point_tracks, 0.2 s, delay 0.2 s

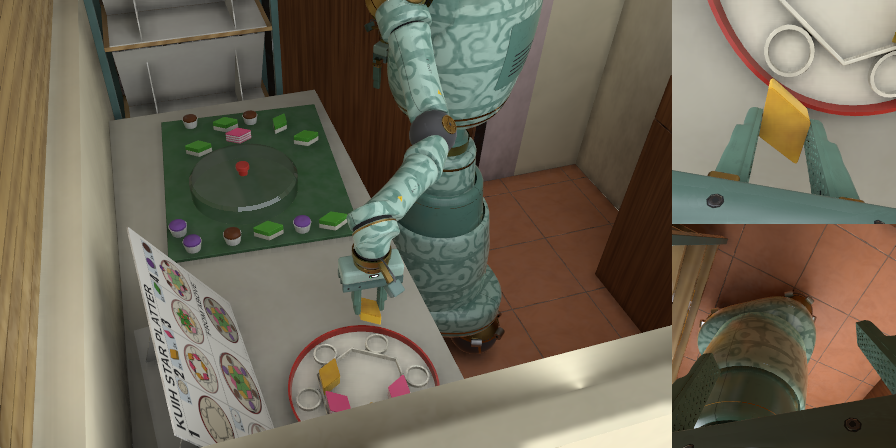R 157 -455 2047, -1 75 67, 56 -55 62, 110. L 62 153 1262, 0 73 68, -98 15 -16, 35. Base. Camera 1034, 0 -74 -67
0: (388.7, 38.9, 1.967)
1: (375.0, 84.0, 2.007)
2: (396.8, 66.7, 2.087)
10: (370.0, 260.0, 1.180)
11: (353.7, 306.3, 1.257)
12: (381.6, 301.6, 1.266)
base: (0.000, 0.000, 0.000)

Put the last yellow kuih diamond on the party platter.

0: (388.6, 38.9, 1.968)
1: (375.0, 84.0, 2.007)
2: (396.7, 66.7, 2.088)
10: (372.0, 263.4, 1.182)
11: (356.7, 310.0, 1.259)
12: (382.4, 305.3, 1.267)
